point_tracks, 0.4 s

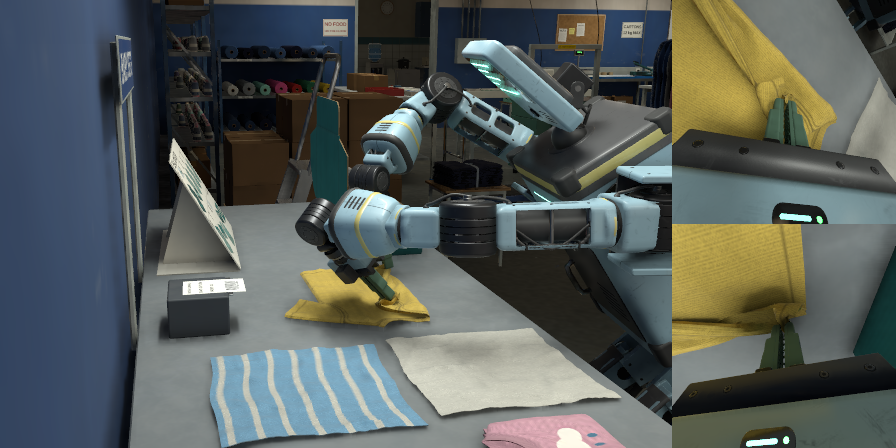R 119 88 1663, 22 88 42, -26 -36 90, 4. L 101 140 1450, 65 69 31, 56 -15 -82, 4. Base. Camera 515, 0 -97 -24
0: (376.2, 215.0, 1.613)
1: (388.0, 263.0, 1.652)
2: (384.6, 258.8, 1.674)
10: (346.7, 251.9, 1.413)
11: (388.6, 291.8, 1.440)
12: (381.2, 292.6, 1.460)
base: (0.000, 0.000, 0.000)

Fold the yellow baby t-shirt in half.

0: (370.7, 217.1, 1.606)
1: (386.0, 263.1, 1.651)
2: (381.9, 258.3, 1.673)
10: (343.2, 255.1, 1.402)
11: (386.7, 291.9, 1.437)
12: (378.7, 292.2, 1.459)
